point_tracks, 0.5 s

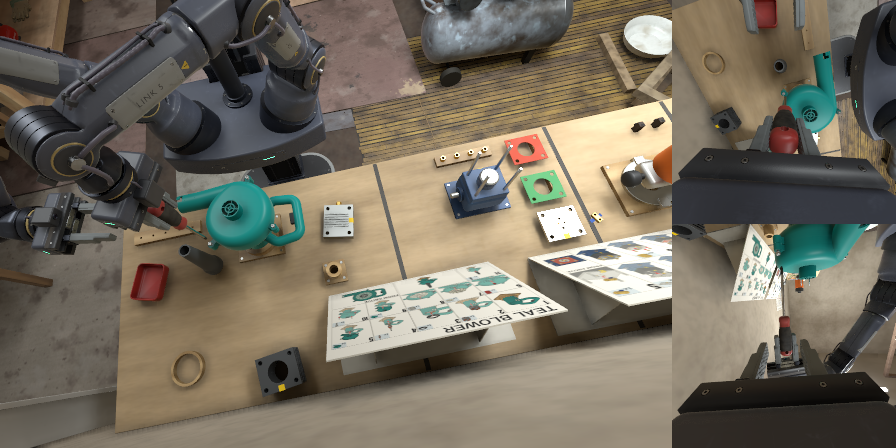R -428 -2 640, 100 -2 -3, 0 -94 35, 45. L -303 -17 598, 10 34 94, 16 -93 32, 31. Base. Camera 888, -10 -34 -93
0: (48.1, 223.1, 0.644)
1: (105.5, 238.4, 0.628)
2: (113.4, 206.3, 0.651)
10: (116.6, 182.9, 0.486)
11: (168.8, 200.0, 0.607)
12: (159.5, 226.7, 0.590)
base: (0.000, 0.000, 0.000)

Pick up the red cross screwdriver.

0: (47.6, 223.1, 0.643)
1: (105.0, 238.3, 0.628)
2: (113.0, 206.2, 0.651)
10: (118.5, 187.4, 0.497)
11: (167.2, 211.9, 0.612)
12: (163.4, 222.1, 0.605)
